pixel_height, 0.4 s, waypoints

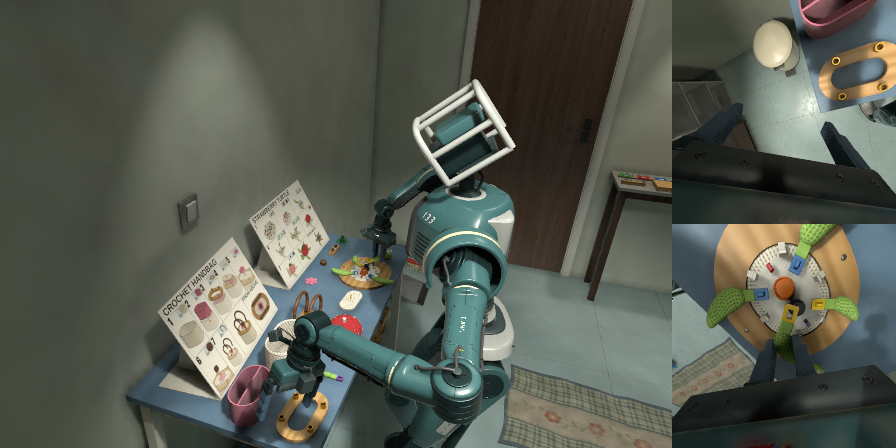R 182 937 1597, -4 100 2, -73 -5 68, 23. L -97 813 742, -29 95 -10, 76 30 58, 110. Base. Camera 1003, 1 45 90, 100 -2 0

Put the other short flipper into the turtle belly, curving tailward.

R383259044498508496477 L284406189500500500500 B500500500
